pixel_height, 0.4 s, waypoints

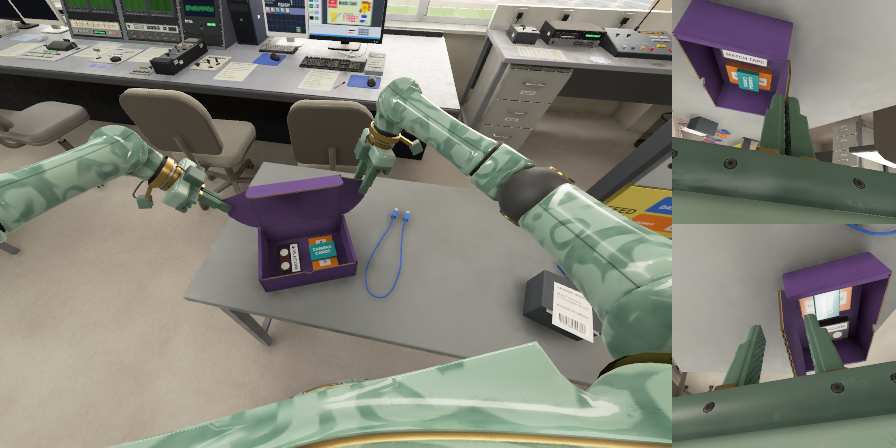R 65 430 462, -28 96 -7, 20 -2 -98, 40. L -273 441 391, 57 82 9, -18 2 98, 2. Base. Head -11 53. Camera 627, 0 80 61, 100 0 0

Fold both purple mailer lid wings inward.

R360182196500500500465 L224205186500500500498
